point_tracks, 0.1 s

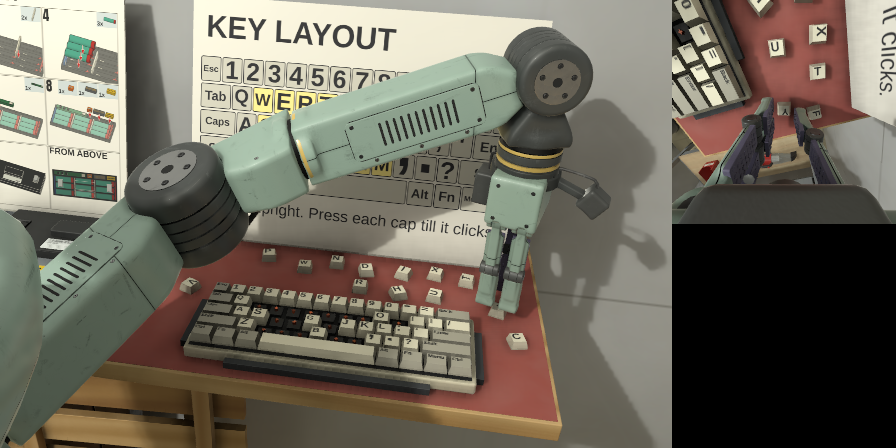R 186 68 758, -4 86 50, 43 -44 79, 24. Camera 474, 4 -86 -50
0: (520.7, 188.6, 0.698)
1: (496.6, 294.2, 0.741)
2: (506.1, 274.2, 0.775)

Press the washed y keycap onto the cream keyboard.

0: (518.5, 198.8, 0.704)
1: (495.0, 302.9, 0.746)
2: (504.4, 282.7, 0.781)
